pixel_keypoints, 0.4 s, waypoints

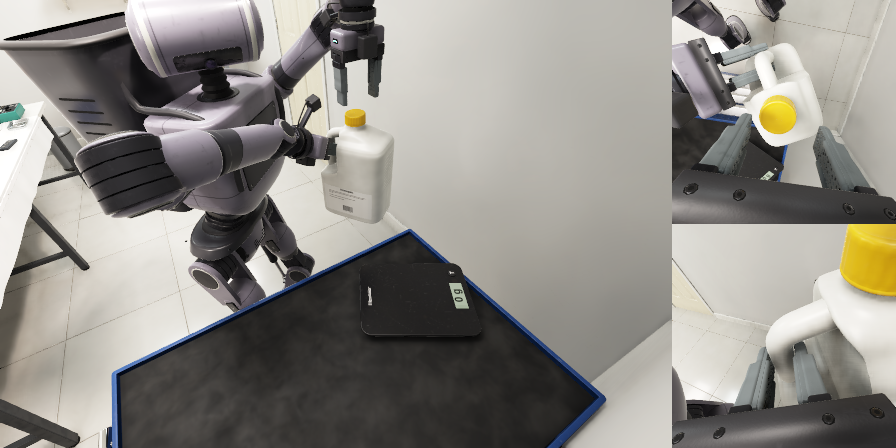R -14 -191 773, 49 -13 86, 85 31 -43, 24. L 47 -278 657, 6 73 68, 87 -37 32, 68. Camera 546, -6 -74 -67

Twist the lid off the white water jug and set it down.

R465377496490383489497385501 L519209503537299502502314502
